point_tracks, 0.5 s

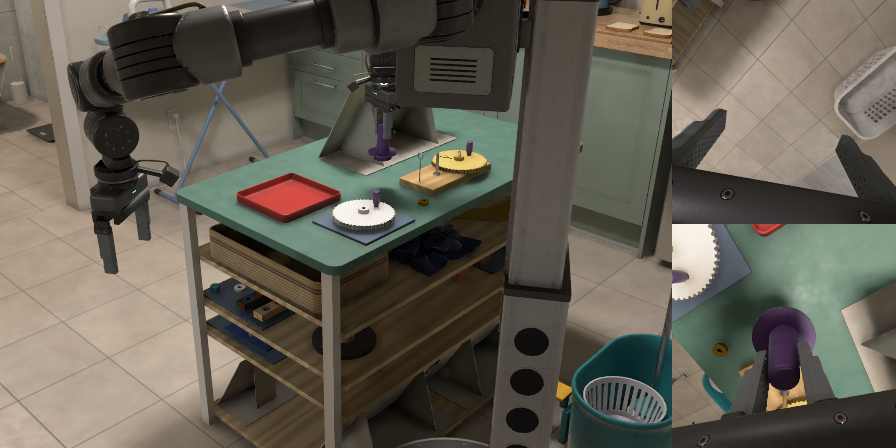R 122 -238 2040, 1 90 44, -49 -37 79, 28. L -348 42 1318, 1 90 44, -23 43 -87, 110. Base. Camera 846, -1 -90 -44
0: (382.8, 85.8, 1.987)
1: (387.1, 133.6, 2.021)
2: (377.0, 128.4, 2.059)
10: (117.7, 182.0, 1.265)
11: (108.5, 266.6, 1.261)
12: (144.5, 231.1, 1.374)
base: (0.000, 0.000, 0.000)

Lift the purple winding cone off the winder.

0: (377.9, 117.9, 2.020)
1: (379.4, 162.7, 2.065)
2: (375.2, 160.2, 2.081)
10: (117.8, 182.0, 1.265)
11: (108.6, 266.6, 1.261)
12: (144.5, 231.1, 1.374)
